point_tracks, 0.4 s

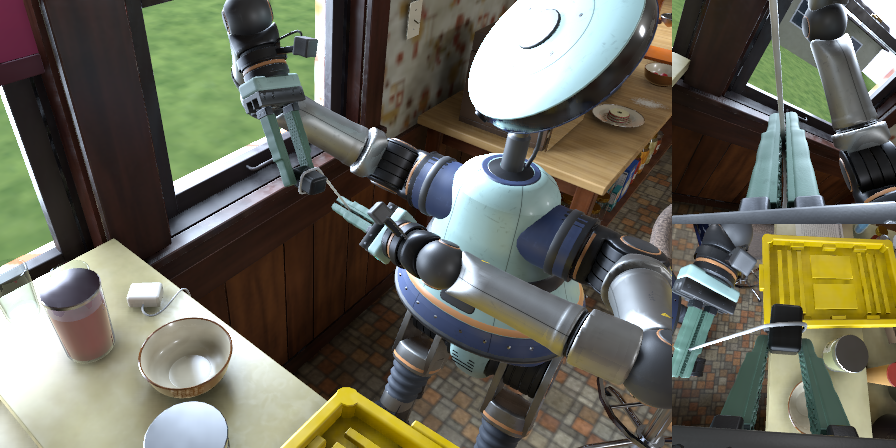R -52 -69 787, 30 95 6, -67 25 -70, 29. L 10 -30 942, -59 -38 71, 59 -80 7, 3. Camera 792, 3 -79 -61
0: (271.1, 90.6, 0.780)
1: (310.0, 170.1, 0.804)
2: (284.9, 176.9, 0.770)
10: (388.5, 233.1, 0.857)
11: (345.3, 199.5, 0.943)
12: (337.1, 210.7, 0.941)

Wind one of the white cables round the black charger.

0: (278.2, 83.3, 0.787)
1: (310.2, 164.0, 0.801)
2: (300.3, 166.7, 0.787)
10: (377.9, 253.7, 0.848)
11: (333.0, 220.0, 0.934)
12: (321.6, 229.6, 0.925)
